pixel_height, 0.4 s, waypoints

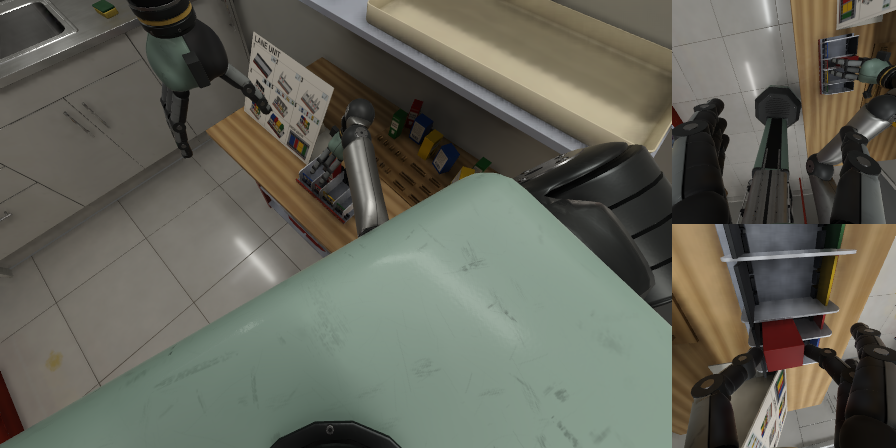R -6 700 535, -29 95 6, -67 -16 -73, 46, tips 0 -33 145, 23 80 144, 0 30 147, -23 79 144. L -189 317 327, 0 100 0, 86 0 52, 126, tips 0 76 145, 23 -74 147, 0 -74 147, -23 -74 147. Base. Head -31 66. Camera 819, 0 91 40, 100 0 0

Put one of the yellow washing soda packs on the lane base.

R337159144500504499505t500498500i500516490m500504500r500516490 L223121503 B500500500
